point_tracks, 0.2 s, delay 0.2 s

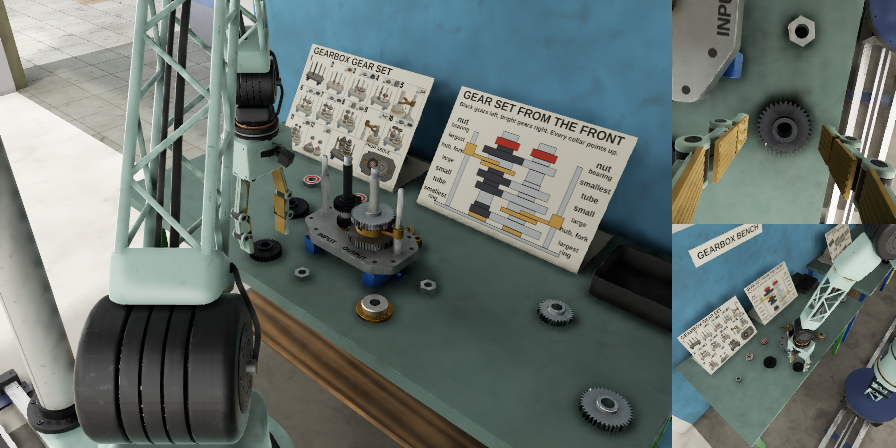R -155 18 1318, 0 83 55, -69 40 -61, 87. Camera 798, 0 -83 -55
0: (259.7, 183.0, 1.252)
1: (281.8, 221.3, 1.350)
2: (244.3, 241.7, 1.285)

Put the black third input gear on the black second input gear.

0: (260.3, 191.6, 1.262)
1: (282.2, 229.0, 1.361)
2: (245.1, 249.5, 1.296)
